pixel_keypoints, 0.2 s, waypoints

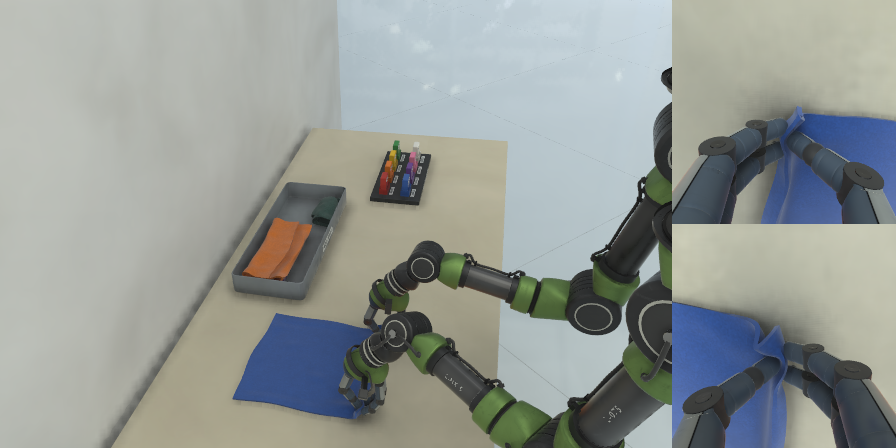R 116 259 1492, -4 83 56, 99 10 -8, 1, tips 0 -12 146, 12 6 147, -12 5 147. L 56 375 1321, -3 82 57, -98 -14 15, 0, tips 0 11 145, 12 -5 147, -12 -5 147. Base. Camera 1080, -4 -83 -55

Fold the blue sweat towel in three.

R570607494562665494568666494t500515494i500489495m500490495 L551710493542769493551771493t500486493i500511494m500511495 B500500500
